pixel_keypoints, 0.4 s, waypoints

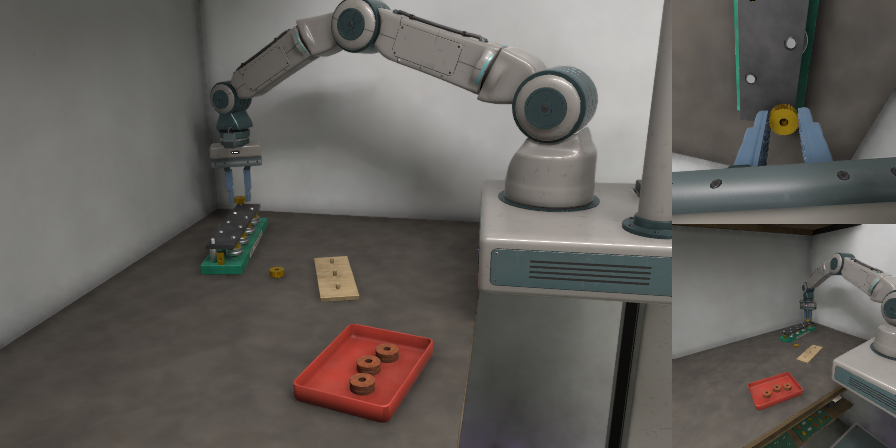R -220 -64 1434, 4 95 31, -99 7 -10, 26. Base. Camera 1252, -3 -95 -31

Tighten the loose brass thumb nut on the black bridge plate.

R399380500406458493401456506 B500500500
